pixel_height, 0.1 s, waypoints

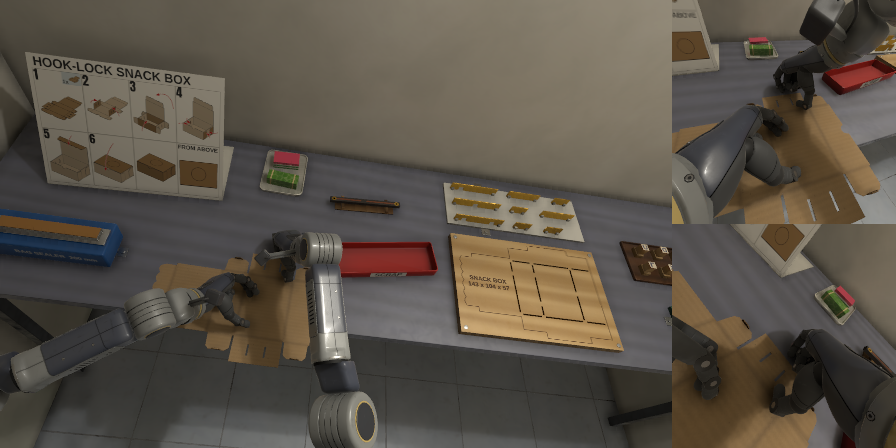R -3 887 477, -10 99 -12, -33 8 94, 29, tips 16 16 107, 16 78 107, 6 44 74, -10 40 66, -21 39 59. L -64 861 356, 62 78 -11, -7 -9 -99, 59, tips 15 -9 124, 24 -84 125, 6 -83 125, -10 -40 66, -21 -39 60. Base. Camera 884, 12 82 56, 99 -15 0

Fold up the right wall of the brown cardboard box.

R279268000499500500499t500500500i500500501m500500500r500500500l500500500 L247306021499500501503t500501500i500501500m499493501r500500500l499501501 B500500500
